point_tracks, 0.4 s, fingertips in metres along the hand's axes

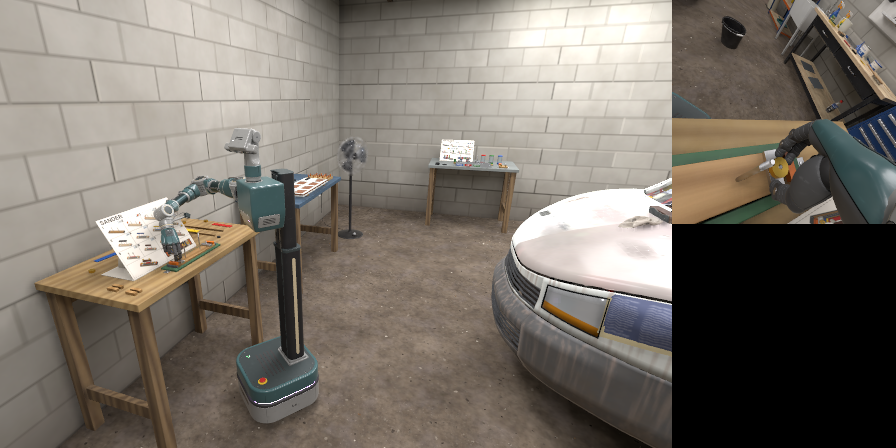R -766 156 1737, 0 94 33, 52 28 -80, 28, tips 14 26 124, 25 69 126, 6 68 125, -10 43 56, -22 42 51. Base. Camera 768, 0 -94 -33
0: (172.0, 232.2, 1.697)
1: (175.0, 253.8, 1.756)
2: (176.7, 257.3, 1.718)
3 thumb: (0.014, 0.026, 0.124)
4 index: (0.025, 0.069, 0.126)
5 middle: (0.006, 0.068, 0.125)
6 ring: (-0.010, 0.043, 0.056)
7 little: (-0.022, 0.042, 0.051)
base: (0.000, 0.000, 0.000)

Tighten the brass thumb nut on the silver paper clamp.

0: (171.7, 232.3, 1.695)
1: (171.0, 255.5, 1.736)
2: (180.5, 255.8, 1.731)
3 thumb: (0.014, 0.025, 0.124)
4 index: (0.025, 0.070, 0.125)
5 middle: (0.007, 0.068, 0.124)
6 ring: (-0.010, 0.044, 0.055)
